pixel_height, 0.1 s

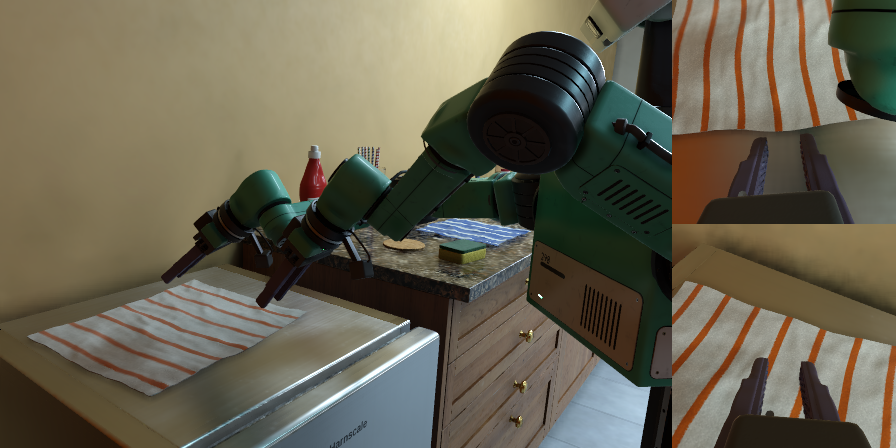R -272 301 912, -71 67 21, 28 0 96, 26. L -87 285 775, -51 80 32, 52 0 85, 26. Camera 387, 1 22 98, 100 -4 0

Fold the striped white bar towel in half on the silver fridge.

R172273084 L269296098
